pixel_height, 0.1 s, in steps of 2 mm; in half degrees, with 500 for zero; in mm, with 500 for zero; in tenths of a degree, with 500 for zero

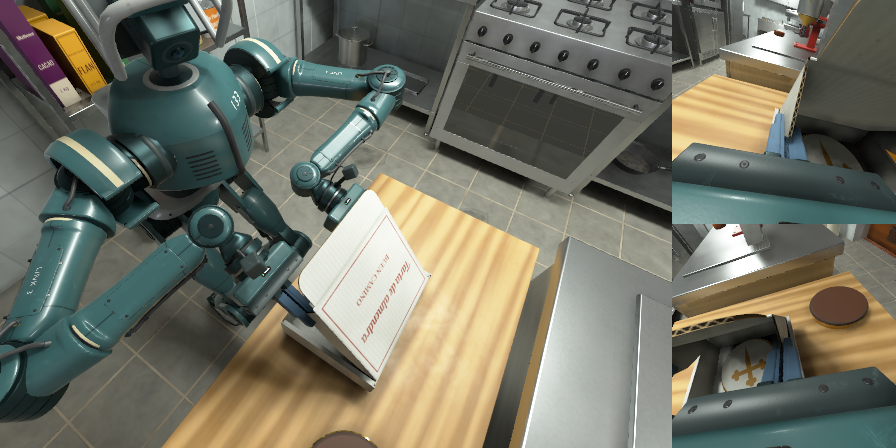R -19 497 164, 71 53 -46, -56 3 -83, 2. L 130 529 343, 82 24 -51, -52 -2 -85, 2. Base. Camera 1458, 4 82 58, 100 -5 0

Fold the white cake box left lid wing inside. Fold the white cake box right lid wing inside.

R307316474497498497501 L383238460499502495501 B500500500
